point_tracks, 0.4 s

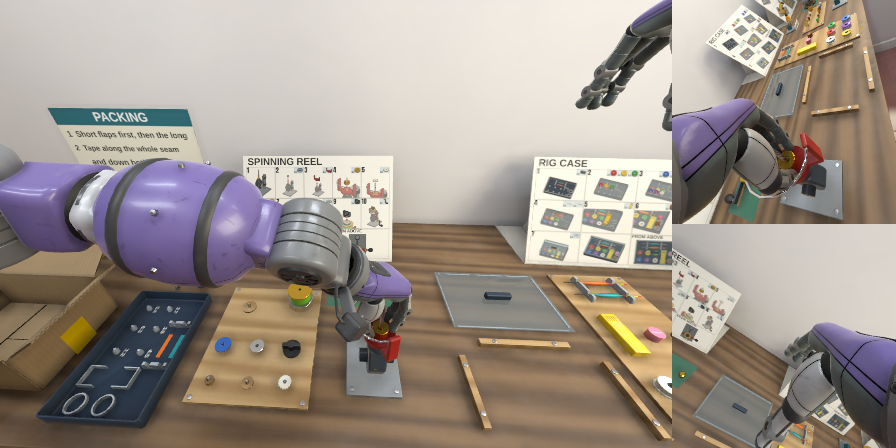R 347 -139 309, 0 82 57, 5 -56 82, 96, tips 15 -12 123, 21 106 124, 4 106 125, -13 107 122. L 67 158 399, -1 83 56, -86 28 -43, 22, tips 15 -29 124, 24 -66 125, 6 -66 125, -10 -43 56. Base. Head 3 34. Camera 517, 0 -83 -56
0: (706.5, -32.4, 0.242)
1: (675.1, 117.4, 0.262)
2: (588.4, 98.2, 0.357)
3: (0.015, -0.012, 0.123)
4: (0.021, 0.106, 0.124)
5: (0.004, 0.106, 0.125)
6: (-0.013, 0.107, 0.122)
10: (388.0, 268.8, 0.331)
11: (367.4, 331.8, 0.390)
12: (389.0, 319.5, 0.408)
13: (0.015, -0.029, 0.124)
14: (0.024, -0.066, 0.125)
15: (0.006, -0.066, 0.125)
16: (-0.010, -0.043, 0.056)
base: (0.000, 0.000, 0.000)
head: (0.050, 0.600)

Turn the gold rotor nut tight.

0: (707.8, -34.3, 0.241)
1: (675.9, 116.2, 0.261)
2: (588.9, 97.2, 0.357)
10: (388.9, 267.8, 0.332)
11: (378.2, 337.0, 0.382)
12: (380.4, 313.1, 0.417)
head: (0.051, 0.602)
